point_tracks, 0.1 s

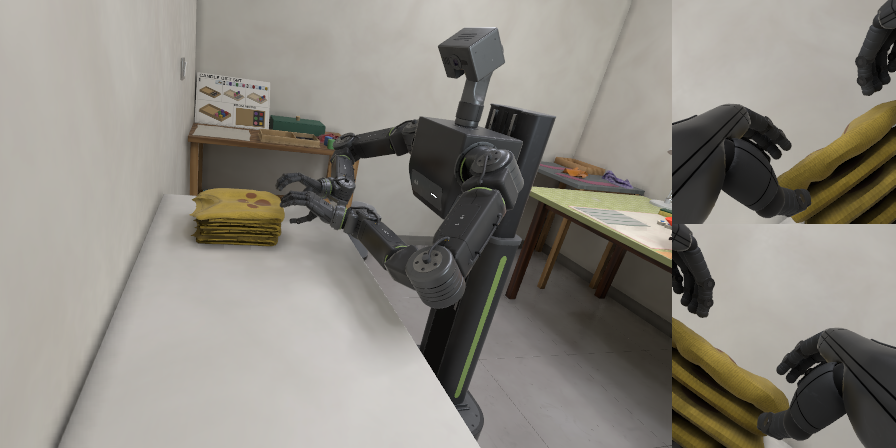R -147 -83 1168, -81 53 -26, -33 -77 -54, 41, tips 12 13 105, 18 66 105, 3 67 106, -11 66 102, -23 68 92. L -121 -33 1052, -92 30 24, 37 86 35, 41, tips 12 -13 104, 18 -67 105, 3 -66 105, -10 -67 102, -23 -69 92. Base. Camera 472, 15 -92 -37
0: (318.0, 173.6, 1.199)
1: (288.1, 202.6, 1.184)
2: (279.7, 185.5, 1.152)
3: (0.012, 0.013, 0.105)
4: (0.018, 0.066, 0.105)
5: (0.003, 0.067, 0.106)
6: (-0.011, 0.066, 0.102)
7: (-0.023, 0.068, 0.092)
10: (330.9, 195.8, 1.023)
11: (293.1, 220.5, 1.062)
12: (283.5, 199.9, 1.041)
13: (0.012, -0.013, 0.104)
14: (0.018, -0.067, 0.105)
15: (0.003, -0.066, 0.105)
16: (-0.010, -0.067, 0.102)
17: (-0.023, -0.069, 0.092)
base: (0.000, 0.000, 0.000)

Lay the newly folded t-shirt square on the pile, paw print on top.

0: (320.1, 167.9, 1.196)
1: (294.0, 201.0, 1.190)
2: (282.6, 183.2, 1.151)
3: (0.013, 0.007, 0.105)
4: (0.018, 0.071, 0.105)
5: (0.003, 0.072, 0.106)
6: (-0.011, 0.071, 0.102)
7: (-0.023, 0.073, 0.092)
10: (334.4, 189.4, 1.018)
11: (300.6, 219.6, 1.062)
12: (287.3, 197.7, 1.040)
13: (0.012, -0.008, 0.104)
14: (0.018, -0.072, 0.105)
15: (0.003, -0.071, 0.105)
16: (-0.010, -0.072, 0.102)
17: (-0.022, -0.072, 0.092)
